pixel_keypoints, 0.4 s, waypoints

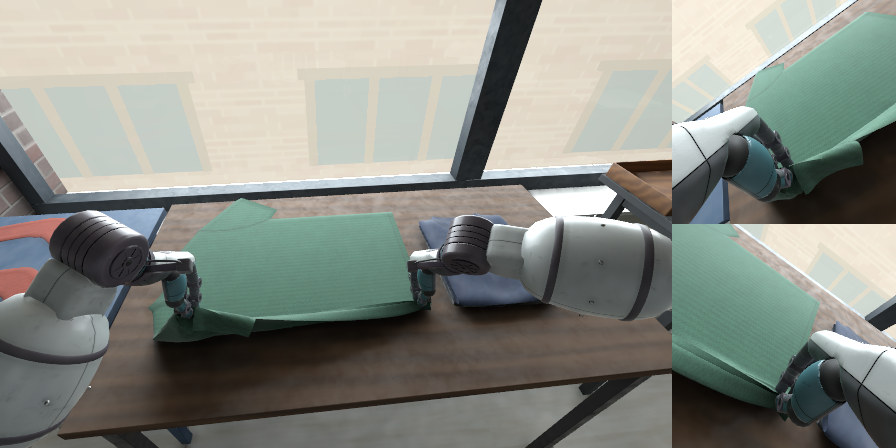R 206 177 759, 2 88 48, -9 -48 87, 0, tips 22 51 151, 29 70 154, 6 68 153. L -299 169 633, 1 87 49, 9 48 -87, 0, tips 22 -53 151, 32 -69 154, 6 -66 152. Base. Head -5 40. Camera 1475, 0 -77 -64

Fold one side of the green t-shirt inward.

R587536523583604511580596512t502521491i500484493m500494497 L344511571355591554358582554t502480491i498516493m500504498 B500500500
